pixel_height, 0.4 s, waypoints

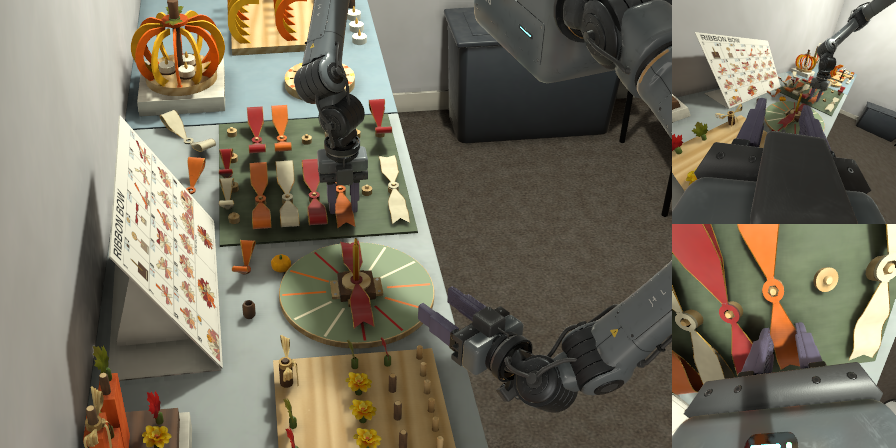R -7 1239 1712, 0 100 0, 100 0 9, 33. L 137 1034 1169, -62 1 78, 78 1 62, 49. Base. Camera 1255, -1 60 80, 100 2 0

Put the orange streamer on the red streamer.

R342190051500498500490 L440305221500500500500 B500500500
